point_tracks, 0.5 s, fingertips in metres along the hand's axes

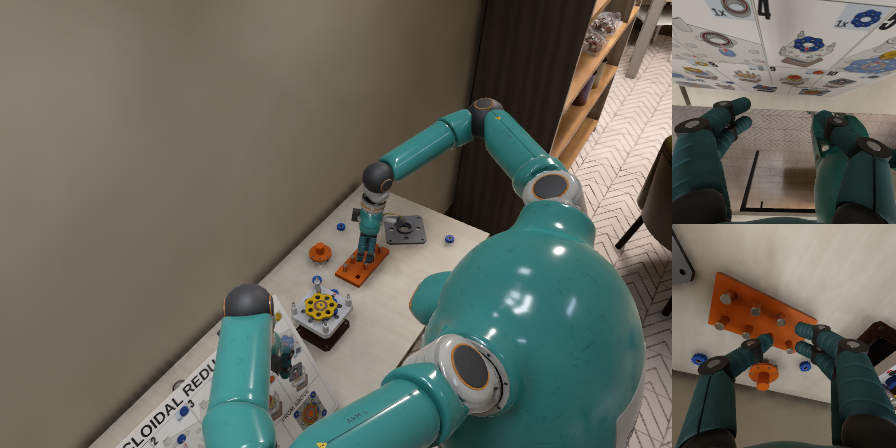R 73 72 1387, -10 76 64, -9 64 -76, 24, tips 0 -21 145, 12 20 147, -12 20 147. L -119 294 951, 4 73 68, 58 -57 58, 73, tips 0 46 146, 12 -44 147, -12 -45 147. Base. Camera 1082, -2 -73 -69
0: (370.1, 215.0, 1.310)
1: (364.0, 245.3, 1.404)
2: (363.1, 256.9, 1.371)
3 thumb: (0.000, -0.021, 0.145)
4 index: (0.012, 0.020, 0.147)
5 middle: (-0.012, 0.020, 0.147)
10: (258.1, 351.3, 0.869)
11: (283.9, 370.9, 0.978)
12: (249.3, 410.8, 0.924)
13 thumb: (0.000, 0.046, 0.146)
14 index: (0.012, -0.044, 0.147)
15 middle: (-0.012, -0.045, 0.147)
base: (0.000, 0.000, 0.000)

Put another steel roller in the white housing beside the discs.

0: (369.2, 220.9, 1.325)
1: (363.2, 250.4, 1.419)
2: (362.4, 262.0, 1.385)
10: (258.1, 351.5, 0.869)
11: (283.9, 371.1, 0.978)
12: (249.4, 411.0, 0.924)
14 index: (0.012, -0.045, 0.147)
15 middle: (-0.012, -0.044, 0.147)
